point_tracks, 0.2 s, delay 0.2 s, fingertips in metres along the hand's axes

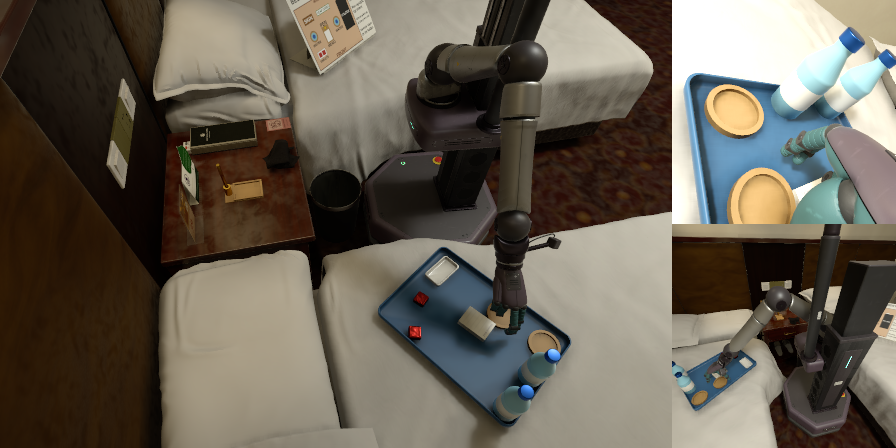R 430 218 1048, 3 61 79, 2 79 -61, 95, tips 15 -9 124, 24 101 125, 6 102 125, -10 41 66, -21 39 59. Base. Camera 1546, -1 -59 -80
0: (520.1, 285.5, 0.953)
1: (498.7, 288.7, 1.084)
2: (510.9, 330.4, 1.013)
3 thumb: (0.015, -0.009, 0.124)
4 index: (0.024, 0.101, 0.125)
5 middle: (0.006, 0.102, 0.125)
6 ring: (-0.010, 0.041, 0.066)
7 little: (-0.021, 0.039, 0.059)
base: (0.000, 0.000, 0.000)

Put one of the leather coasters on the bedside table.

0: (519.1, 287.5, 0.959)
1: (498.2, 291.9, 1.086)
2: (509.4, 329.6, 1.023)
3 thumb: (0.015, -0.001, 0.126)
4 index: (0.024, 0.096, 0.125)
5 middle: (0.006, 0.099, 0.125)
